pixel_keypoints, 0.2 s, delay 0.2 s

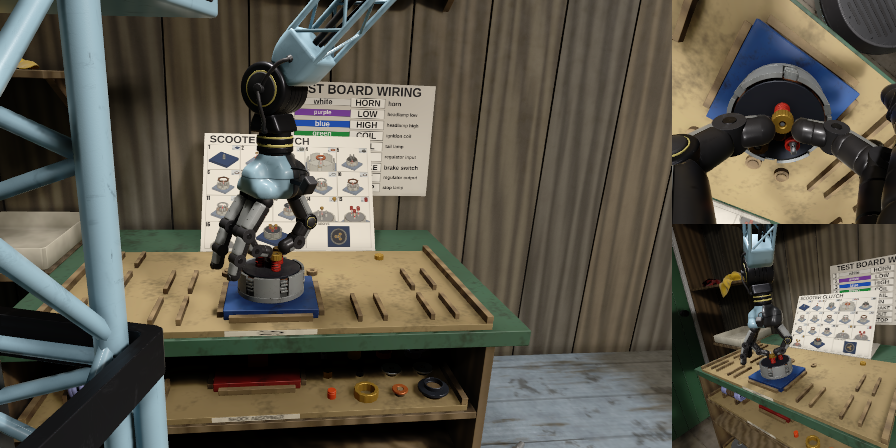R -106 51 866, -3 96 28, -78 15 -60, 13, tips 0 -20 158, 30 95 176, 0 17 161, -30 94 176. Camera 405, 4 -96 -28

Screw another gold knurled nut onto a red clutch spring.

R439441500449539503428546497t500496500i500514493m500504500r500514493
